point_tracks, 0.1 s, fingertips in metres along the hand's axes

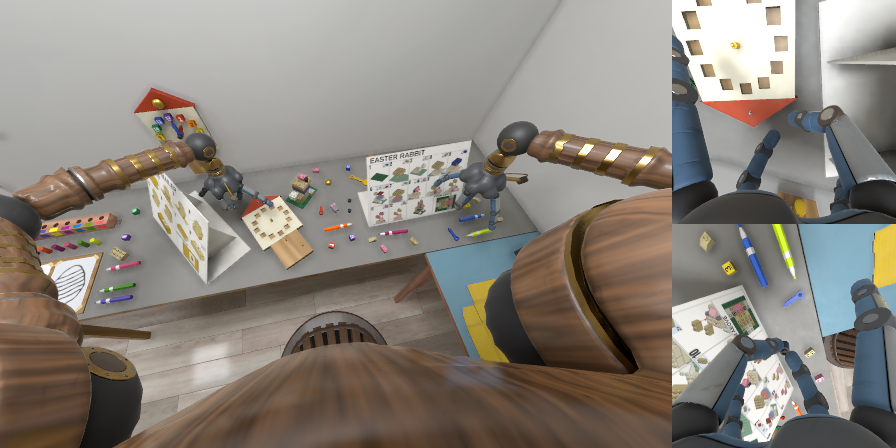R 455 -74 809, 1 49 87, -80 53 -29, 10, tips 0 -15 179, 121 0 175, 0 15 179, -115 0 177. L -404 -92 919, 0 49 87, -16 86 -48, 24, tips 0 22 179, 146 0 158, 0 -22 179, -146 0 158. Base. Camera 857, 0 -49 -87
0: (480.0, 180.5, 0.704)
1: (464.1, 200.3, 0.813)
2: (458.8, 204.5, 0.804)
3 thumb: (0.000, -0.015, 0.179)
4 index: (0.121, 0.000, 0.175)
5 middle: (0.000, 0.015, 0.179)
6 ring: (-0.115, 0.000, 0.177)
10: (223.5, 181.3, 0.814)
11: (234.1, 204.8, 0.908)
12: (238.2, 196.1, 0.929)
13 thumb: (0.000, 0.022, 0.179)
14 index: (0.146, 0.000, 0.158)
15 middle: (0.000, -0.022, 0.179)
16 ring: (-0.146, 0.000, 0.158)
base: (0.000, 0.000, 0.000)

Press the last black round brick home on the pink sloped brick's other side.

0: (463.2, 179.7, 0.705)
1: (448.1, 200.2, 0.813)
2: (445.0, 203.3, 0.806)
3 thumb: (0.000, -0.006, 0.174)
4 index: (0.120, 0.000, 0.176)
5 middle: (0.000, 0.003, 0.173)
10: (223.4, 181.3, 0.814)
11: (234.1, 204.9, 0.908)
12: (238.2, 196.1, 0.929)
15 middle: (0.000, -0.021, 0.179)
16 ring: (-0.145, 0.000, 0.158)
